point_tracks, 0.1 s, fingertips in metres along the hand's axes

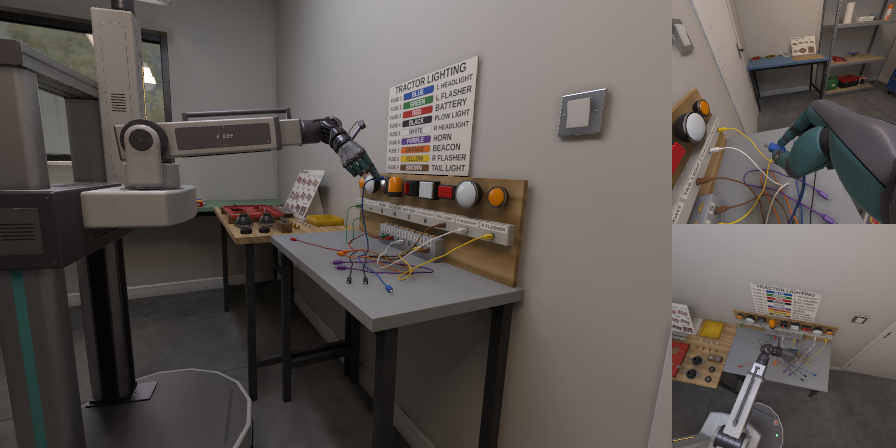R 117 -140 966, 65 76 6, -7 14 -99, 0, tips 16 38 122, 16 59 122, 7 33 70, -8 28 65, -17 31 57. Base. Camera 1074, 2 -99 -17
0: (348.6, 142.5, 0.959)
1: (375.3, 174.5, 0.976)
2: (375.6, 174.5, 0.956)
3 thumb: (0.016, 0.038, 0.122)
4 index: (0.016, 0.059, 0.122)
5 middle: (0.007, 0.033, 0.070)
6 ring: (-0.008, 0.028, 0.065)
7 little: (-0.017, 0.031, 0.057)
base: (0.000, 0.000, 0.000)

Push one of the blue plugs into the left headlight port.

0: (347.4, 124.6, 0.949)
1: (374.0, 157.0, 0.978)
2: (375.3, 156.7, 0.958)
3 thumb: (0.020, 0.060, 0.112)
4 index: (0.019, 0.039, 0.115)
6 ring: (-0.008, 0.028, 0.064)
7 little: (-0.016, 0.030, 0.058)
